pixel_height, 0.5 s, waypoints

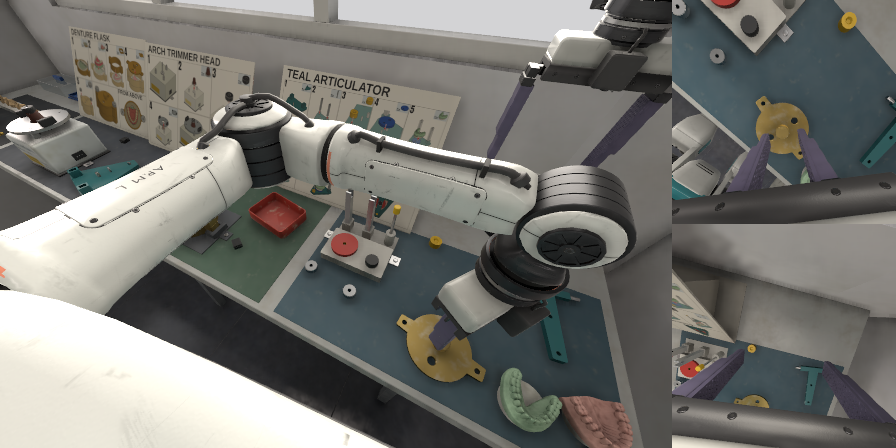R 339 240 359, 0 100 0, 93 0 -36, 128. L 179 397 130, 1 100 0, 90 -1 43, 45. Base. Camera 467, 0 75 66, 100 0 0

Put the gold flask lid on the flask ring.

R537157227 L441341024
